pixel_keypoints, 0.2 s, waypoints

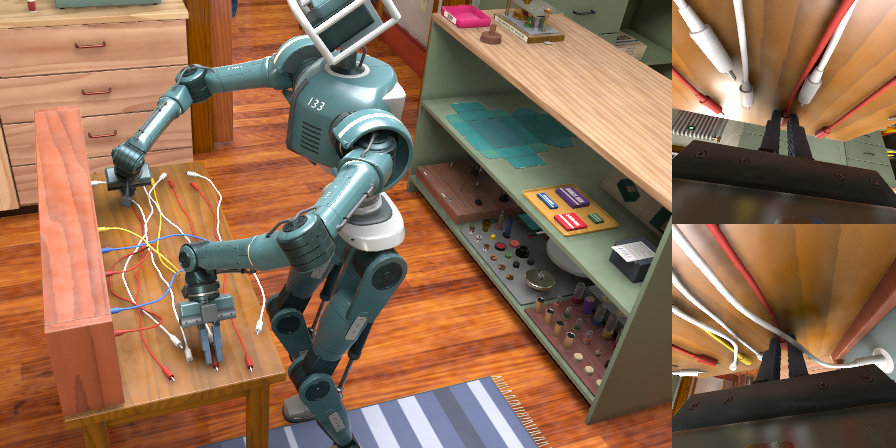R -565 -90 1934, -28 34 90, -92 16 -34, 11. L -252 273 1467, 15 99 5, 93 -15 33, 11. Base. Camera 1979, 7 -81 -58

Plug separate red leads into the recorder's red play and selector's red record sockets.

R293421498296447497289448499 L368607499382691498372694500 B500500500
